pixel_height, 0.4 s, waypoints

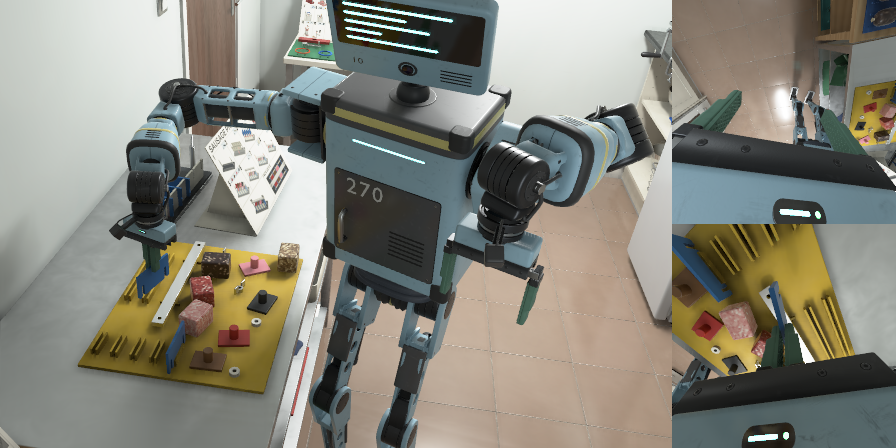R -356 970 1300, 0 100 0, -91 0 42, 5. L 263 625 800, 0 100 0, -86 0 52, 110. Base. Camera 1130, 4 54 84, 100 -7 0

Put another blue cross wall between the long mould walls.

R150215207501534500495 L483298505500500500500
